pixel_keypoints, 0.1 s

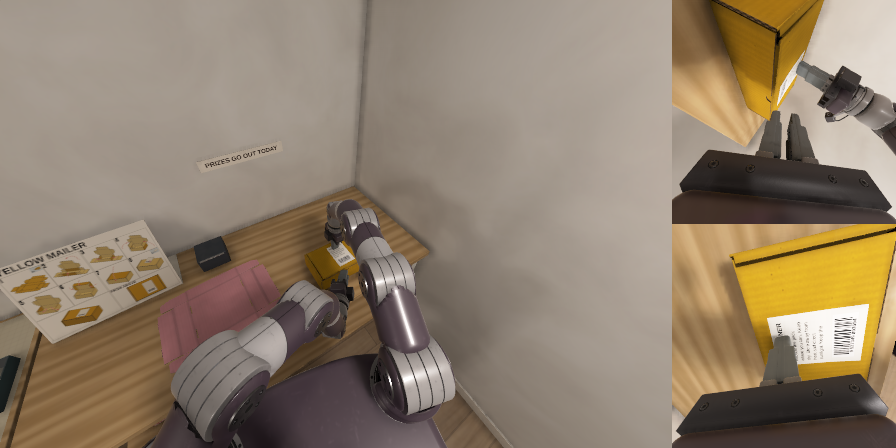R -5 97 994, -3 67 74, 53 64 -55, 0. L 32 196 851, 18 -46 87, -20 -88 -43, 13. Base. Camera 863, 0 -71 -71

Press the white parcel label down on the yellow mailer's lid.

R500506491498530492500534492 L502612500507570500508580500 B500500500
